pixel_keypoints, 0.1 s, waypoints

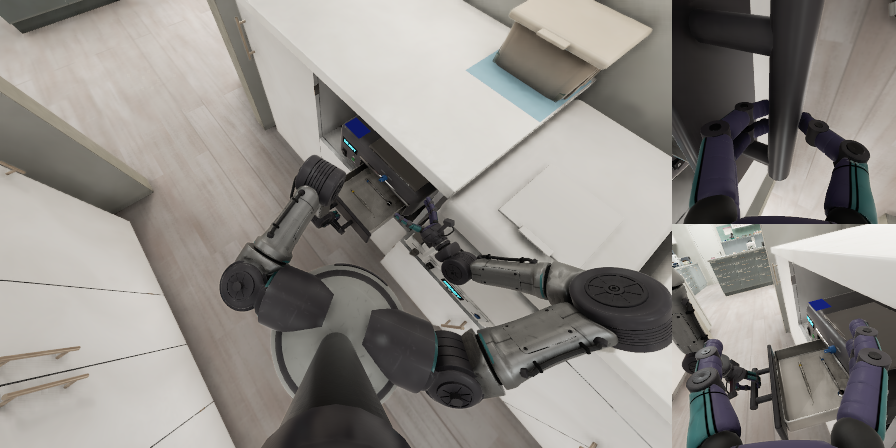R 195 -38 564, -48 -79 38, 87 -40 28, 83, tips 0 -50 96, 8 49 97, -8 49 97. L -13 -15 846, 22 7 97, -74 66 12, 15, tips 0 14 95, 8 -13 96, -8 -13 96. Camera 828, 0 -36 -93

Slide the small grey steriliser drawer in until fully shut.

R607535500 L496479509501487507505482509t500467471i500530481m500530481
